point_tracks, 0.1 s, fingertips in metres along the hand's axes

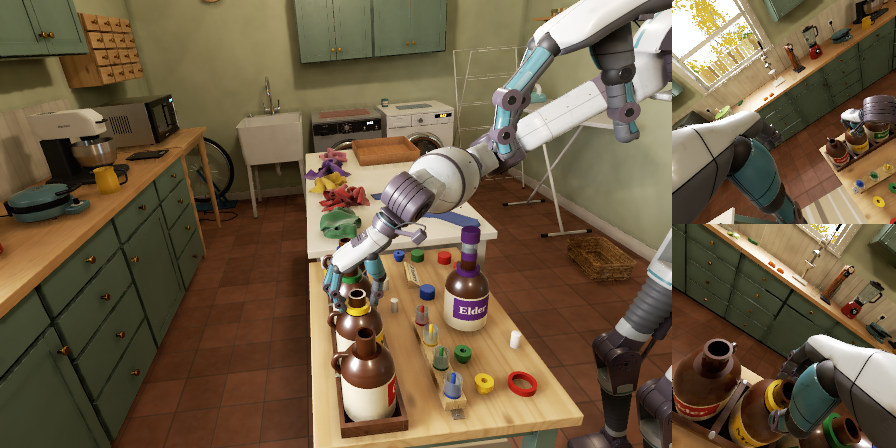R 46 168 857, 7 90 43, -100 9 -3, 47, tips 22 22 153, 34 90 155, 9 89 155. L 258 -102 440, 8 90 43, 100 -9 2, 119, tips 22 14 152, 30 -130 154, 6 -130 154. Camera 664, -8 -90 -42
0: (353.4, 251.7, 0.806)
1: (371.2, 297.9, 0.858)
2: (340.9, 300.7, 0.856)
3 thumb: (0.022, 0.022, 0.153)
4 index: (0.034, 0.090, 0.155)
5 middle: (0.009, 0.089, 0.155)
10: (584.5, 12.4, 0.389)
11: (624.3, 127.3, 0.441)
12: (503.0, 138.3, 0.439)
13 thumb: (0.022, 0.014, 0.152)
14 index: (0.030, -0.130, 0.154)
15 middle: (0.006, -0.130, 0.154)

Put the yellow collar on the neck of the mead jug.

0: (353.0, 252.2, 0.807)
1: (367.5, 298.6, 0.858)
2: (343.7, 300.8, 0.857)
3 thumb: (0.023, 0.036, 0.151)
4 index: (0.033, 0.082, 0.153)
5 middle: (0.009, 0.082, 0.153)
10: (584.4, 12.6, 0.389)
11: (624.1, 127.4, 0.441)
12: (502.9, 138.5, 0.439)
